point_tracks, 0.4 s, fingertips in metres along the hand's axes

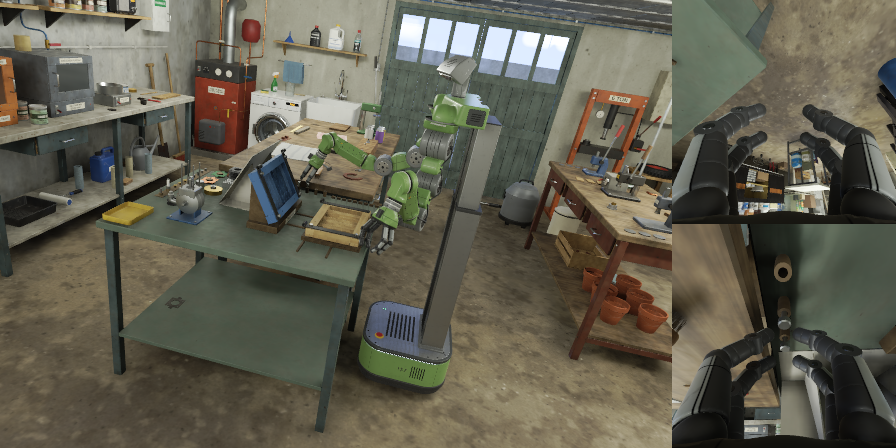R -163 -247 2440, -53 74 41, -21 36 -91, 20, tips 19 -18 147, 18 18 147, -18 18 147, -18 -18 147. L 122 80 1580, -46 89 9, 61 38 -70, 40, tips 19 28 146, 18 -28 146, -18 -28 146, -18 28 146. Base. Camera 833, 14 -91 -39
0: (316.3, 159.7, 2.390)
1: (305.9, 176.4, 2.458)
2: (303.8, 178.4, 2.422)
3 thumb: (0.019, -0.018, 0.147)
4 index: (0.018, 0.018, 0.147)
5 middle: (-0.018, 0.018, 0.147)
6 ring: (-0.018, -0.018, 0.147)
10: (385.8, 215.4, 1.569)
11: (375.6, 249.4, 1.559)
12: (364.3, 242.3, 1.601)
13 thumb: (0.019, 0.028, 0.146)
14 index: (0.018, -0.028, 0.146)
15 middle: (-0.018, -0.028, 0.146)
16 ring: (-0.018, 0.028, 0.146)
base: (0.000, 0.000, 0.000)

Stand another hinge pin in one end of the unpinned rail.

0: (316.5, 160.1, 2.390)
1: (306.0, 176.7, 2.458)
2: (304.0, 178.7, 2.421)
10: (386.0, 215.4, 1.569)
11: (375.7, 249.4, 1.559)
12: (364.5, 242.3, 1.601)
14 index: (0.018, -0.027, 0.147)
15 middle: (-0.018, -0.027, 0.147)
